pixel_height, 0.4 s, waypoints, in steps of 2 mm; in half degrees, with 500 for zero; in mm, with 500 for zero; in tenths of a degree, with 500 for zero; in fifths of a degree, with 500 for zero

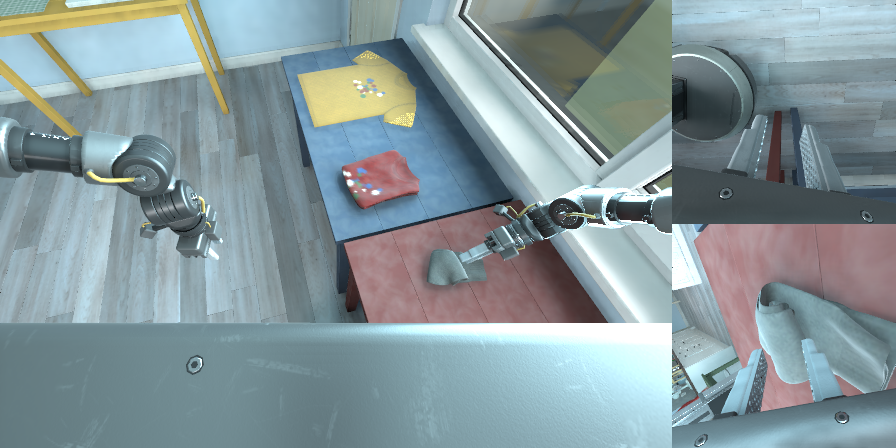R 361 710 281, -72 67 -21, 64 75 19, 35. L -302 628 275, 0 100 0, 0 0 100, 34. Base. Head 0 61. Camera 1551, 0 88 48, 100 0 0

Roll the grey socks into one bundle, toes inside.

R465251440514500448516 L214247461 B500500500 E500500
